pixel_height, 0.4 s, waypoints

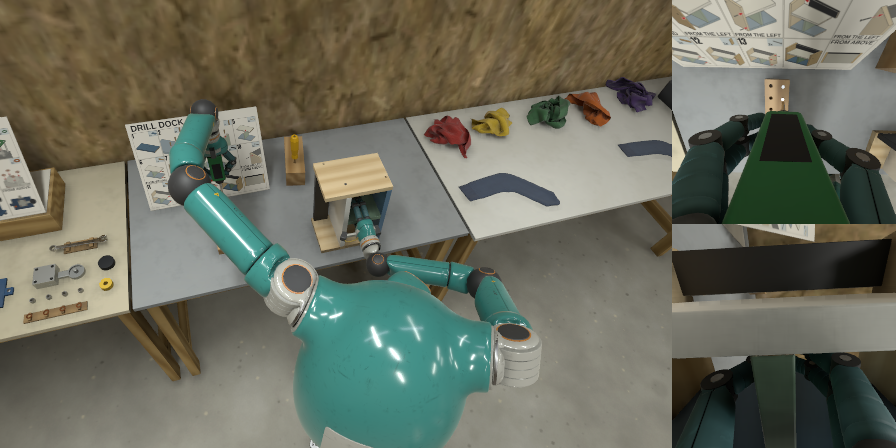R 131 1087 867, -28 1 96, -1 -100 0, 9, tips 0 -15 145, 12 11 146, -12 11 146. L -305 1029 925, 1 100 -1, 97 0 26, 35, tips 0 26 145, 12 -26 146, -12 -26 146. Base. Camera 1235, 5 81 58, 100 -7 0

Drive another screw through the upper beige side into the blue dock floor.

R353203148500500500491t500541472i500467480m500467479 L218176182500500500485t500456473i500536484m500536484 B500500500
